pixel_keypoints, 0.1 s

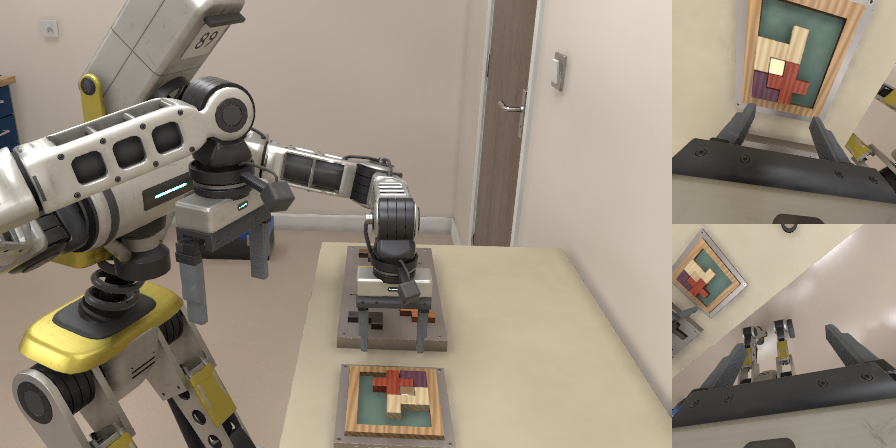R -122 75 741, 0 93 38, -46 33 -82, 110. L 88 186 1006, 1 93 37, -100 -2 7, 76. Base. Camera 620, 0 -93 -37

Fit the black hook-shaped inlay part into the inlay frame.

R388448500425562500359633500 L549553545517650543575653545 B500500500
